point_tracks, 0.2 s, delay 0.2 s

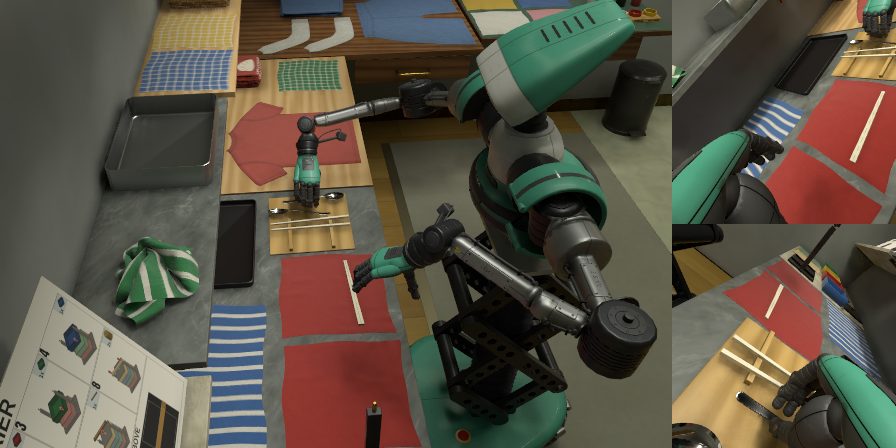R -66 -67 1829, 0 81 59, 4 58 -81, 8, tips 15 35 124, 21 58 126, 4 58 125, -12 58 121, -28 60 109. L 109 133 1291, 2 75 67, 93 23 -29, 96, tips 15 12 123, 21 -106 124, 4 -106 125, -13 -107 122, -28 -104 102. Base. Camera 1210, 0 -75 -66
0: (311.8, 165.3, 1.759)
1: (312.7, 197.7, 1.841)
2: (312.9, 202.9, 1.818)
3: (0.015, 0.035, 0.124)
4: (0.021, 0.058, 0.126)
5: (0.004, 0.058, 0.125)
6: (-0.012, 0.058, 0.121)
7: (-0.028, 0.060, 0.109)
10: (389.2, 244.9, 1.211)
11: (414.0, 293.4, 1.274)
12: (361.1, 279.3, 1.308)
13: (0.015, 0.012, 0.123)
14: (0.021, -0.106, 0.124)
15: (0.004, -0.106, 0.125)
16: (-0.013, -0.107, 0.122)
17: (-0.028, -0.104, 0.102)
base: (0.000, 0.000, 0.000)

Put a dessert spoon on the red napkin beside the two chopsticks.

0: (318.7, 160.6, 1.768)
1: (318.9, 191.1, 1.857)
2: (319.6, 198.6, 1.826)
3: (0.015, 0.028, 0.124)
4: (0.021, 0.066, 0.126)
5: (0.004, 0.066, 0.125)
6: (-0.012, 0.066, 0.121)
7: (-0.028, 0.068, 0.109)
10: (389.8, 244.4, 1.213)
11: (414.6, 293.0, 1.276)
12: (361.9, 278.7, 1.310)
